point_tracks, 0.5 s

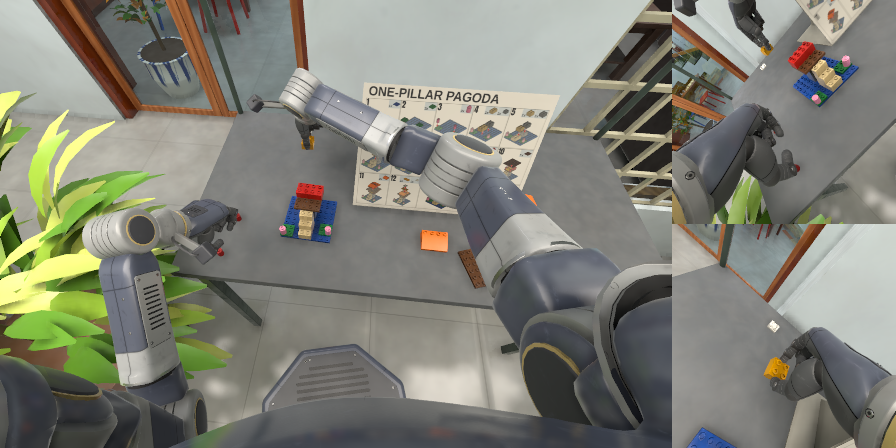R -73 -226 751, 0 51 86, 2 -86 51, 15, tips 17 25 124, 16 66 125, 7 45 63, -10 43 56, -22 42 50. L -245 29 630, 0 49 87, -38 81 -45, 12, tips 18 -27 107, 17 -66 108, 6 -43 74, -10 -40 66, -21 -39 59. Base. Camera 644, 0 -51 -86
0: (303.0, 97.4, 0.648)
1: (307.1, 142.5, 0.742)
2: (308.0, 133.1, 0.760)
3: (0.017, 0.025, 0.124)
4: (0.016, 0.066, 0.125)
5: (0.007, 0.045, 0.063)
6: (-0.010, 0.043, 0.056)
7: (-0.022, 0.042, 0.050)
10: (202.9, 206.9, 0.525)
11: (220.7, 242.1, 0.623)
12: (228.8, 230.0, 0.637)
13: (0.018, -0.027, 0.107)
14: (0.017, -0.066, 0.108)
15: (0.006, -0.043, 0.074)
16: (-0.010, -0.040, 0.066)
17: (-0.021, -0.039, 0.059)
base: (0.000, 0.000, 0.000)

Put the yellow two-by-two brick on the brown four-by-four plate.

0: (303.6, 97.4, 0.652)
1: (307.7, 140.4, 0.750)
2: (308.2, 134.9, 0.760)
3: (0.019, 0.048, 0.117)
4: (0.019, 0.043, 0.117)
6: (-0.010, 0.042, 0.056)
10: (204.1, 205.6, 0.529)
11: (221.5, 241.0, 0.626)
12: (229.5, 229.0, 0.641)
17: (-0.022, -0.039, 0.059)
base: (-0.022, 0.008, -0.026)
